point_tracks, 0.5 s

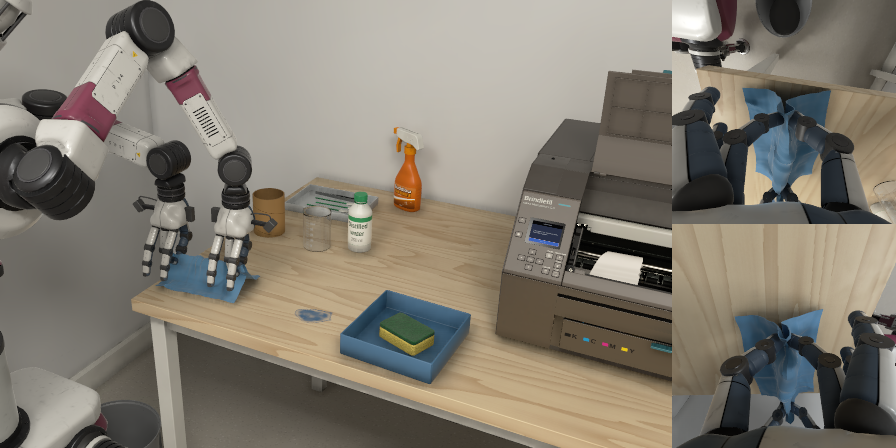R -214 95 1586, -3 92 38, -35 35 -87, 0, tips 0 -9 146, 23 78 145, 0 8 148, -23 77 145. L -361 77 1638, -2 92 40, 40 -36 85, 0, tips 0 12 144, 23 -77 145, 0 -5 143, -23 -78 145. Camera 807, 2 -91 -42
0: (235.4, 215.4, 1.540)
1: (238.9, 264.6, 1.594)
2: (234.7, 268.2, 1.577)
3: (0.000, -0.009, 0.146)
4: (0.023, 0.078, 0.145)
5: (0.000, 0.008, 0.148)
6: (-0.023, 0.077, 0.145)
10: (171.5, 207.8, 1.591)
11: (177.6, 255.2, 1.647)
12: (172.5, 258.8, 1.630)
13: (0.000, 0.012, 0.144)
14: (0.023, -0.077, 0.145)
15: (0.000, -0.005, 0.143)
16: (-0.023, -0.078, 0.145)

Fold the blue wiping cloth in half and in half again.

0: (227.2, 204.5, 1.493)
1: (229.2, 257.4, 1.539)
2: (224.9, 260.5, 1.521)
3: (0.000, 0.006, 0.139)
5: (0.000, -0.015, 0.136)
6: (-0.023, 0.078, 0.145)
10: (160.4, 195.8, 1.537)
11: (164.5, 247.2, 1.585)
12: (159.4, 250.2, 1.567)
13: (0.000, 0.002, 0.140)
14: (0.023, -0.078, 0.145)
15: (0.000, 0.006, 0.138)
